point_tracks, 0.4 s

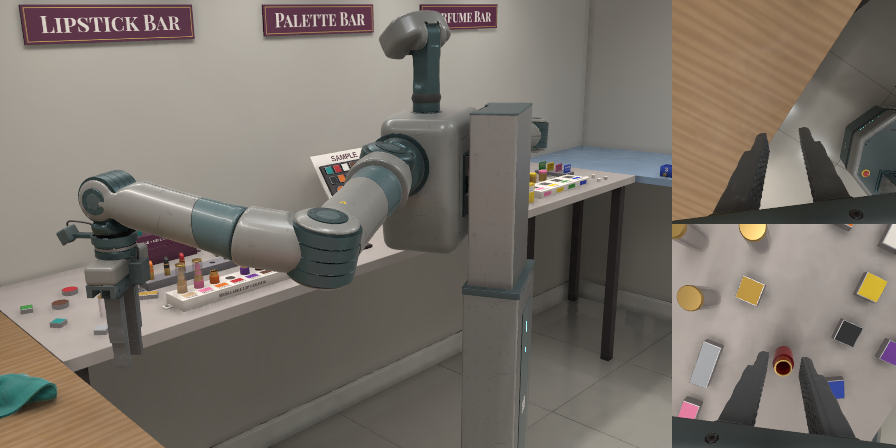R 342 -68 2404, 4 97 26, 83 11 -54, 36. L -332 207 1130, 3 96 26, 14 -26 95, 36. Base. Camera 622, -3 -96 -26
0: (435.3, 168.6, 2.372)
1: (427.8, 202.4, 2.419)
2: (442.8, 204.0, 2.388)
10: (119.3, 281.6, 1.099)
11: (134.9, 344.6, 1.157)
12: (120.4, 359.8, 1.103)
base: (0.000, 0.000, 0.000)

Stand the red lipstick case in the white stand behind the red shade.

0: (435.0, 172.6, 2.375)
1: (427.5, 206.3, 2.422)
2: (442.5, 208.0, 2.391)
10: (119.2, 281.7, 1.098)
11: (134.9, 344.7, 1.157)
12: (120.4, 360.0, 1.103)
